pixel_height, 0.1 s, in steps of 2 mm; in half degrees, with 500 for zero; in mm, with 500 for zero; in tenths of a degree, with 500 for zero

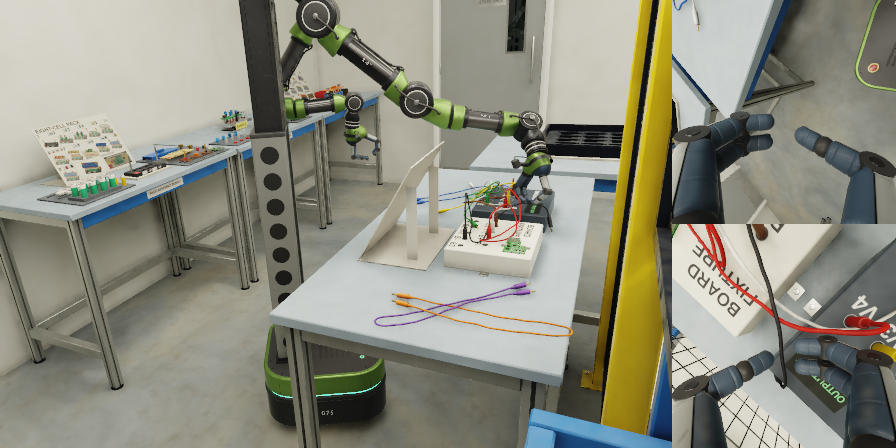R 537 555 1489, -19 96 -19, -37 11 92, 19, tips 0 -18 129, 12 18 131, -12 17 130. L 109 539 2113, 54 84 1, -84 54 -3, 20, tips 0 19 130, 12 -18 131, -12 -18 131. Base. Camera 1505, -3 36 93, 100 7 0

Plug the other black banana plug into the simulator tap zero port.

R529204474500500500501t500500500i500500500m500500500 L371156483500500500499t500501500i500500500m500500500 B500500500
